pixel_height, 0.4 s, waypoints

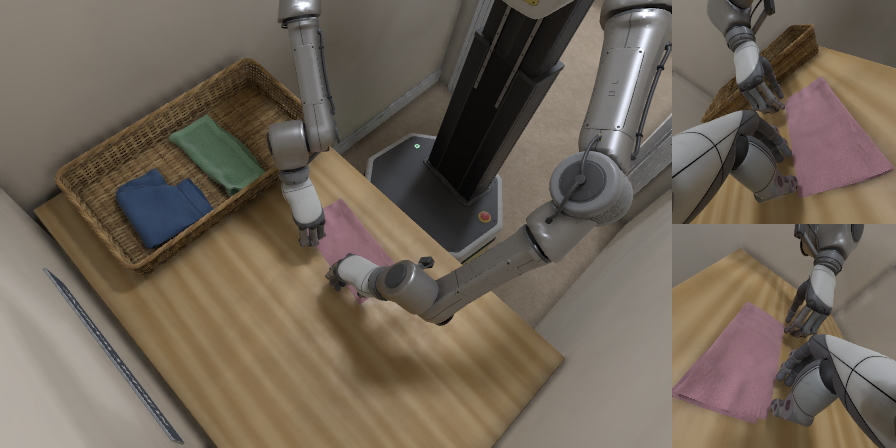R -4 1052 530, -5 100 -2, 39 0 -92, 28, tips 15 29 134, 24 73 135, 7 73 135, -11 74 132. L 97 1052 391, -4 100 -3, 77 1 -64, 28, tips 15 -28 134, 24 -72 135, 6 -73 135, -12 -73 131. Base. Camera 1089, 5 89 46, 100 -6 0

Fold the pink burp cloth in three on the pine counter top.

R307232016500500500499t500500500i500500500m500499500 L351289016500502499501t500500500i500500500m500500500r500500500 B500500500
